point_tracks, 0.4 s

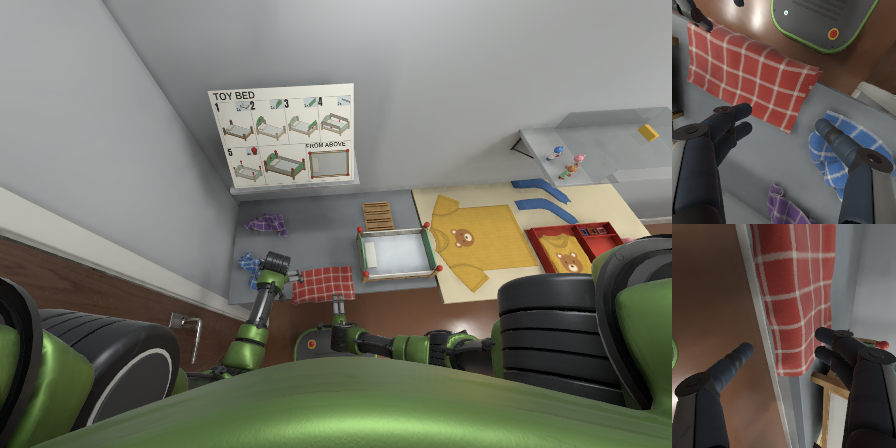R 7 338 1010, -6 -41 91, -2 -91 -41, 68, tips 0 -43 146, 12 42 147, -12 42 147. L -183 237 963, 30 34 89, -88 46 12, 70, tips 0 44 146, 12 -43 147, -12 -43 147. Base. Camera 1063, 0 -47 -88
0: (338.9, 326.9, 0.901)
1: (336.8, 311.9, 1.028)
2: (336.5, 295.6, 0.992)
3: (0.000, -0.043, 0.146)
4: (0.012, 0.042, 0.147)
5: (-0.012, 0.042, 0.147)
10: (273.5, 278.3, 0.856)
11: (279.6, 287.3, 0.969)
12: (298.9, 277.6, 0.958)
13: (0.000, 0.044, 0.146)
14: (0.012, -0.043, 0.147)
15: (-0.012, -0.043, 0.147)
base: (0.000, 0.000, 0.000)

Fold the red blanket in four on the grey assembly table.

0: (335.2, 327.0, 0.903)
1: (333.5, 311.8, 1.030)
2: (333.1, 295.7, 0.993)
3: (0.000, -0.044, 0.145)
5: (-0.012, 0.042, 0.146)
10: (277.7, 268.3, 0.863)
11: (279.8, 278.1, 0.975)
12: (301.1, 275.9, 0.959)
13: (0.000, 0.045, 0.146)
